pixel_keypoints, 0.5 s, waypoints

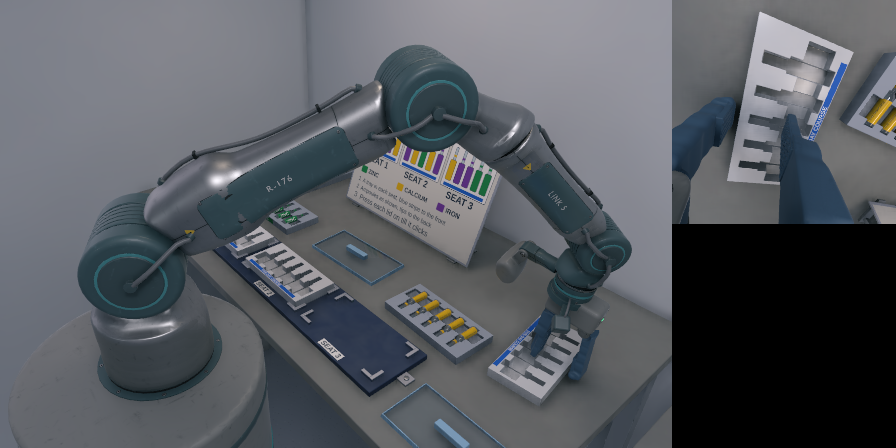R 366 223 964, -11 79 60, -71 -49 52, 57. Base. Camera 718, -1 -86 -52

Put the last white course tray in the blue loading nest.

R728617501720704504688672497 B500500500
